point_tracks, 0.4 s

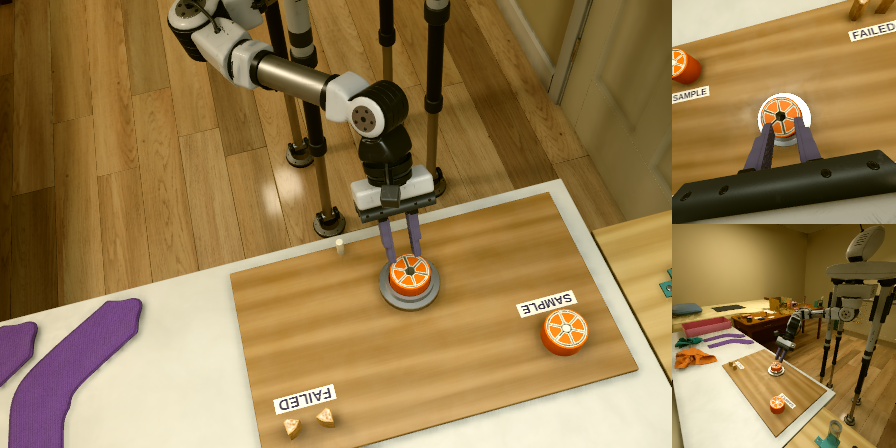R 101 40 998, 20 87 45, -96 26 -7, 27. Camera 963, -8 -51 -85
0: (389.3, 177.5, 0.943)
1: (417.3, 245.4, 0.999)
2: (387.1, 253.6, 0.996)

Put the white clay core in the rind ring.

0: (340.2, 164.3, 0.960)
1: (362.6, 232.4, 1.022)
2: (333.9, 235.6, 1.023)
